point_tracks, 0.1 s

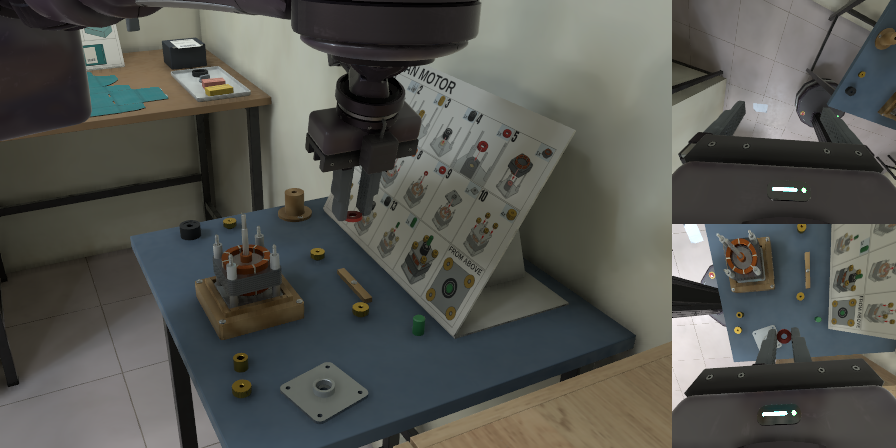R 19 -21 786, -11 76 64, 90 -20 39, 20. L -387 -363 1224, 0 89 45, 66 34 -67, 110. Base. Camera 546, 0 -89 -46
0: (365.8, 113.3, 0.709)
1: (335.4, 207.7, 0.778)
2: (367.0, 200.9, 0.794)
10: (106.0, -54.9, 1.170)
11: (133.0, 23.4, 1.180)
12: (100.3, 12.8, 1.268)
base: (0.000, 0.000, 0.000)

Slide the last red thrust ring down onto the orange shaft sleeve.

0: (321.1, 113.0, 0.733)
1: (303.1, 202.6, 0.806)
2: (318.6, 199.4, 0.814)
10: (106.0, -54.9, 1.170)
11: (133.0, 23.4, 1.181)
12: (100.3, 12.8, 1.268)
